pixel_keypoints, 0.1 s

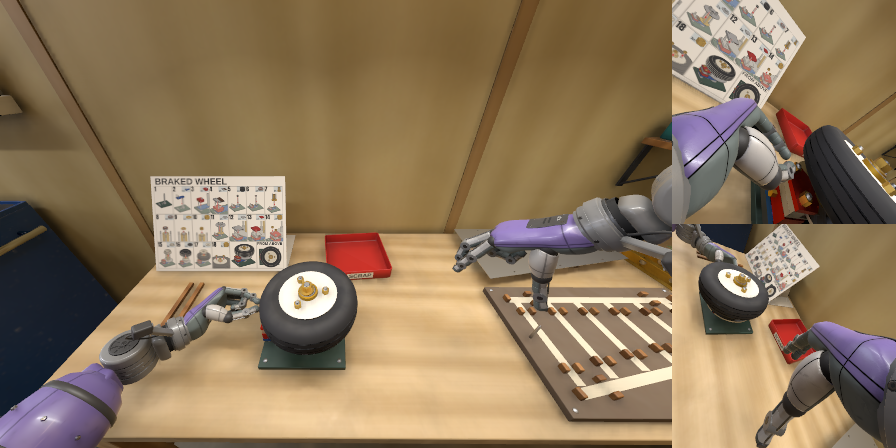R 266 96 370, 0 82 57, -71 -40 58, 96, tips 15 -12 123, 23 106 124, 6 106 125, -10 40 66. L -186 185 516, 98 9 18, 10 56 -82, 0, tips 15 -35 122, 17 -54 122, 6 -44 72, -10 -40 64. Base. Head 0 34. Camera 1358, 0 -83 -56

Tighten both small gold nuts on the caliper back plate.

Rt500500500i500500500m501500500r500500500 L364615503419628490422609512t500508503i499487503m500500502r500500502 B500500500
